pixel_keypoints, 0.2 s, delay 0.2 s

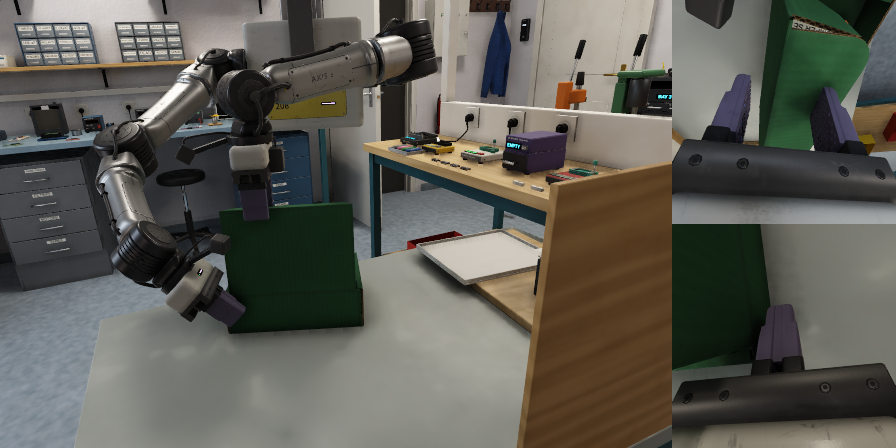R -173 151 708, 74 62 26, 3 35 -94, 0. L -126 -30 687, 5 94 35, -4 -35 94, 56. Camera 429, -5 -94 -34

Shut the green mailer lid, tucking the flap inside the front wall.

R339566509400623512396635505 L420381571430475559425494571
